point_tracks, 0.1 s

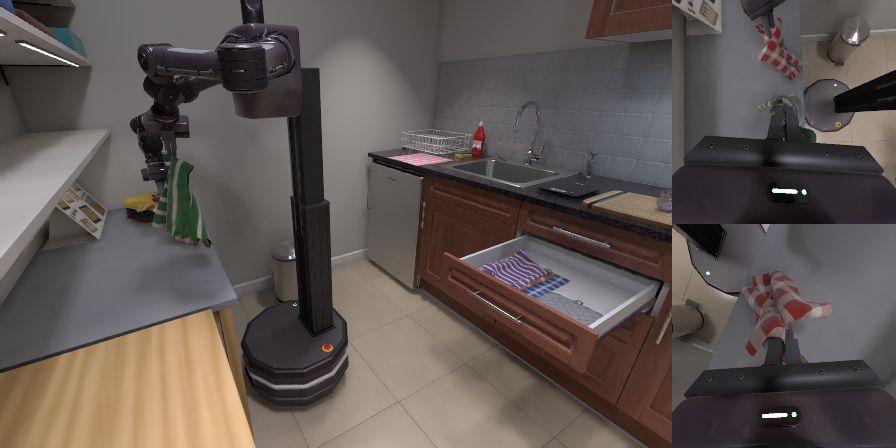R -680 -107 1285, 17 97 19, -46 25 -85, 4. L -505 -219 992, -25 63 74, 92 -8 38, 2. Base. Camera 1356, -2 -92 -39
0: (156.1, 166.1, 1.262)
1: (167.1, 195.7, 1.296)
2: (161.6, 196.8, 1.275)
10: (165.6, 117.9, 0.903)
11: (174.8, 151.8, 0.996)
12: (166.8, 151.8, 0.987)
base: (0.000, 0.000, 0.000)

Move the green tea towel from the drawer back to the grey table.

0: (155.6, 166.7, 1.263)
1: (165.8, 196.4, 1.294)
2: (161.3, 197.3, 1.277)
10: (165.6, 117.8, 0.903)
11: (175.3, 151.8, 0.996)
12: (166.5, 151.7, 0.987)
